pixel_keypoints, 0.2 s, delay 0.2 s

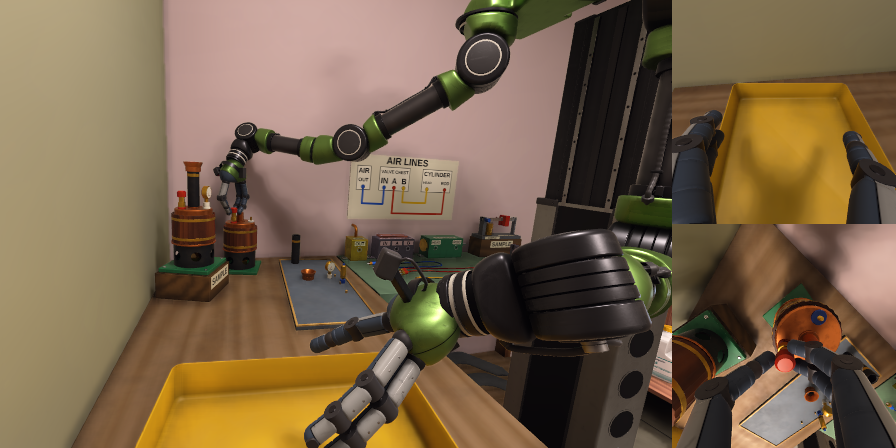R -323 -45 1033, -6 98 19, 45 -14 88, 14, tips 0 -18 145, 12 12 146, -12 15 147. L -11 156 327, -85 53 1, -9 -15 98, 126, tips 0 75 145, 12 -74 147, -12 -74 147. Base. Camera 361, 6 -98 -18

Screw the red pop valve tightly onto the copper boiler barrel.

R397419500393476512400476487t500506499i500495498m500494499 L590637499485676499493820499 B500500500
